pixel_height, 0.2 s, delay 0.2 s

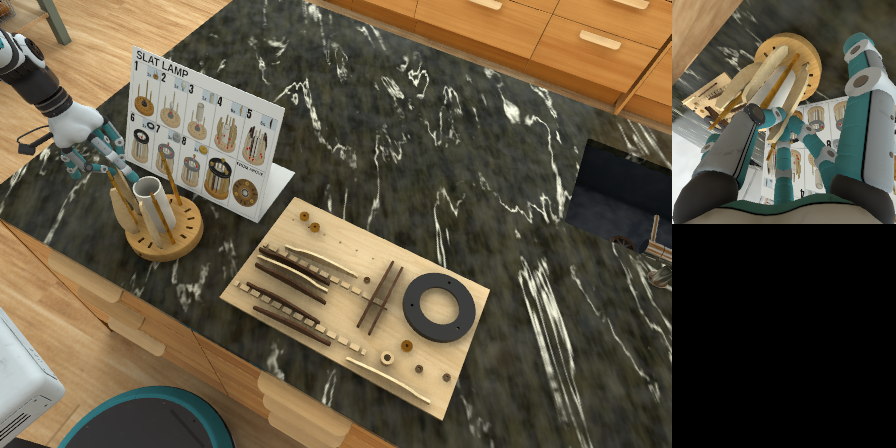R -420 749 622, 39 91 -14, 36 0 93, 5, tips 0 -10 146, 94 -30 142, 7 8 146, -7 8 146, -93 -31 143. Base. Camera 954, 6 83 55, 100 -7 0

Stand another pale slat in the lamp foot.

R113166201500500500495t500504497i500500500m497497497r504496497l499500500 B500500500
